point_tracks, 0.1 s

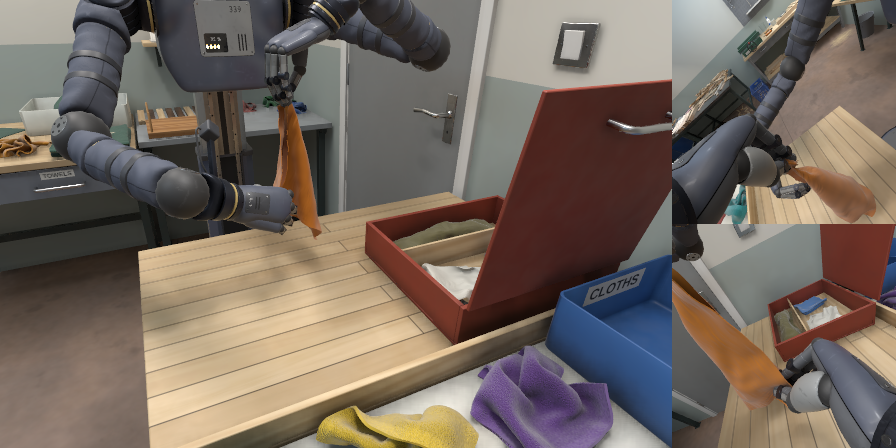R -107 -36 781, 4 8 100, 100 7 -4, 0, tips 15 41 124, 23 51 126, 5 49 127, -13 47 122, -28 49 109. L -92 -230 744, -10 89 44, 94 -6 34, 0, tips 12 -46 123, 23 -50 126, 4 -51 128, -12 -47 122, -28 -49 109. Base. Camera 1304, 1 -89 -46
0: (265.7, 194.8, 0.661)
1: (273.3, 203.7, 0.781)
2: (283.8, 204.5, 0.781)
3: (0.015, 0.041, 0.124)
4: (0.023, 0.051, 0.126)
5: (0.005, 0.049, 0.127)
6: (-0.013, 0.047, 0.122)
7: (-0.028, 0.049, 0.109)
10: (287.3, 22.1, 0.691)
11: (289.3, 95.8, 0.747)
12: (278.5, 95.3, 0.740)
13: (0.012, -0.046, 0.123)
14: (0.023, -0.050, 0.126)
15: (0.004, -0.051, 0.128)
16: (-0.012, -0.047, 0.122)
17: (-0.028, -0.049, 0.109)
base: (0.000, 0.000, 0.000)

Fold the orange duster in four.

0: (257.6, 190.1, 0.657)
1: (268.2, 202.5, 0.777)
2: (278.6, 203.7, 0.775)
3: (0.020, 0.076, 0.105)
4: (0.018, 0.030, 0.116)
5: (0.005, 0.037, 0.120)
6: (-0.013, 0.048, 0.122)
10: (290.7, 22.9, 0.692)
11: (292.1, 96.3, 0.749)
12: (281.6, 96.0, 0.741)
13: (0.020, -0.077, 0.105)
14: (0.018, -0.028, 0.114)
15: (0.005, -0.036, 0.120)
16: (-0.012, -0.048, 0.122)
17: (-0.028, -0.050, 0.109)
